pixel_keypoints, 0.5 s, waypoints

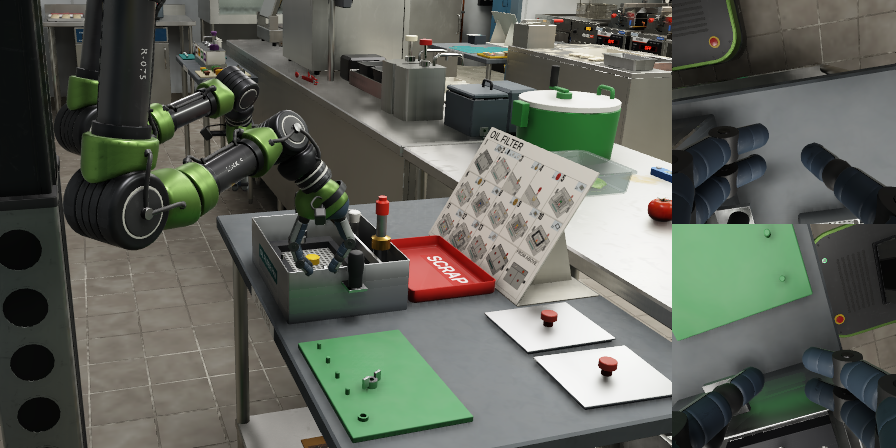R -27 70 1329, -2 94 34, -100 0 -8, 26, tips 0 -22 146, 12 21 147, -12 21 146. L -218 -96 1745, -2 94 33, -6 -33 94, 22, tips 0 20 146, 12 -19 146, -12 -19 146. Base. Camera 650, 2 -94 -33

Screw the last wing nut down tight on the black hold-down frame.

R534581391542692383520681403t500500499i500500500m500500500 L403359500405433498403439502t500500500i500500500m500499500 B500500500
